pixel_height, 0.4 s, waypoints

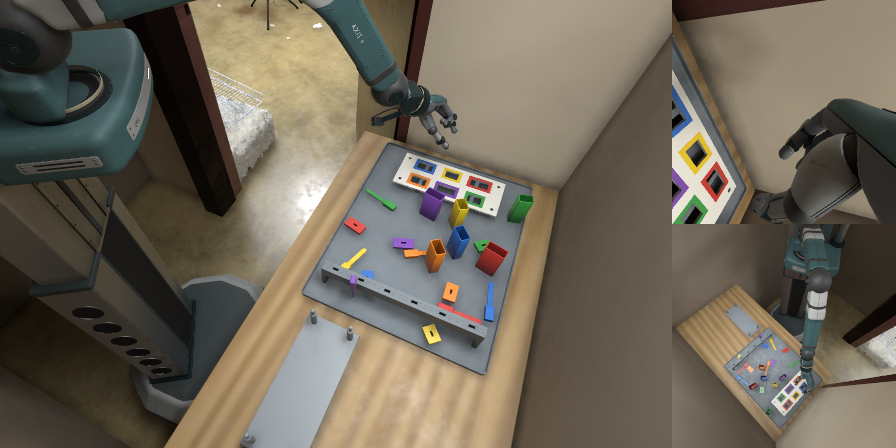R 274 654 732, 59 74 -32, 48 0 88, 28, tips 15 17 124, 15 77 125, 6 43 74. Base. Camera 828, 0 81 58, 100 0 0

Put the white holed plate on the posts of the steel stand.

R435176028500500500501t499500500i501500500m500500500 B500500500
